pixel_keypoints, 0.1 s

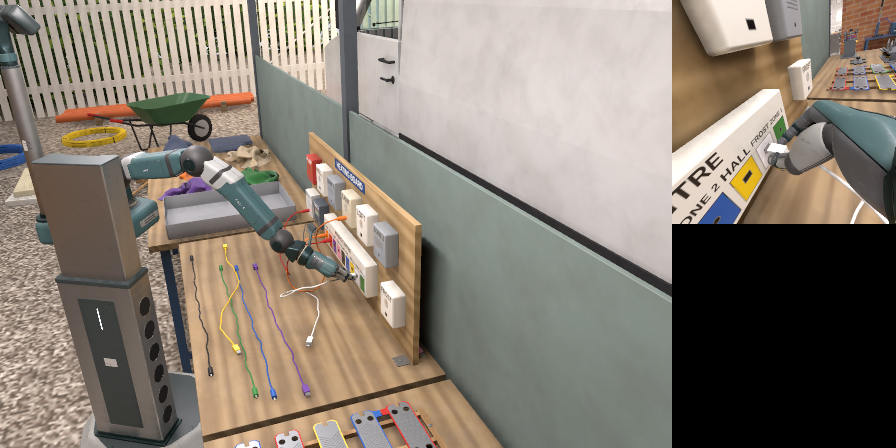R 42 161 1713, 75 39 54, 42 35 -84, 7, tips 16 31 125, 15 61 126, 7 45 63. Base. Camera 964, -4 -91 -40

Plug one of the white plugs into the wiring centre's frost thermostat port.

R483555500509571503515579498t500496500i499503500m500500500 B500500500
